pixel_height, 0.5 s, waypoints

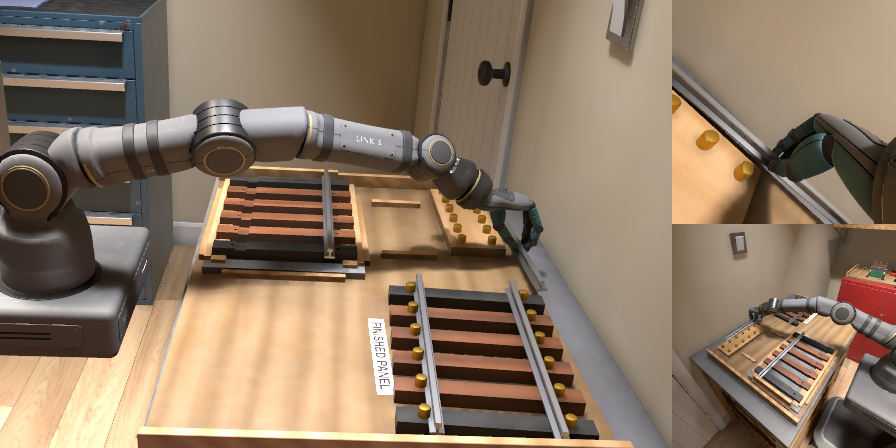R 328 527 1127, 34 94 0, 94 -34 1, 3, tips 13 29 104, 18 45 105, 3 46 105. Base. Camera 578, 2 41 91, 100 -6 0

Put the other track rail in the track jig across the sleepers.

R519240053500500500497t501512496i499491496m500496498 B500500500
